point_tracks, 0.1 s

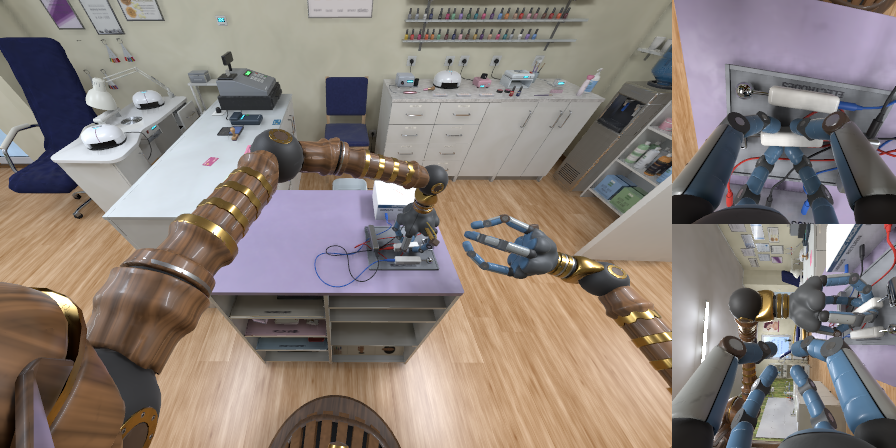R 369 32 634, -89 -34 29, -33 94 10, 34, tips 0 -27 179, 27 0 179, 0 27 179, -27 0 179. L 264 75 851, 1 69 72, -59 59 -56, 27, tips 0 26 177, 24 4 177, -5 -21 175, -21 -6 176. Base. Camera 703, 0 -69 -72
0: (523.1, 252.0, 0.599)
1: (476.7, 225.7, 0.631)
2: (468.9, 244.4, 0.637)
3: (0.000, -0.027, 0.179)
4: (0.027, 0.000, 0.179)
5: (0.000, 0.027, 0.179)
6: (-0.027, 0.000, 0.179)
10: (416.5, 220.4, 0.765)
11: (405.6, 247.9, 0.838)
12: (411.1, 239.6, 0.864)
13: (0.000, 0.026, 0.177)
14: (0.024, 0.004, 0.177)
15: (-0.005, -0.021, 0.175)
16: (-0.021, -0.006, 0.176)
base: (0.000, 0.000, 0.000)

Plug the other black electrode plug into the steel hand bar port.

0: (523.0, 252.0, 0.599)
1: (476.6, 225.7, 0.631)
2: (468.8, 244.4, 0.637)
10: (416.6, 220.3, 0.764)
11: (406.6, 246.4, 0.842)
12: (410.2, 240.8, 0.860)
13: (0.000, 0.011, 0.169)
14: (0.003, -0.004, 0.165)
15: (0.005, -0.005, 0.167)
16: (-0.005, 0.007, 0.167)
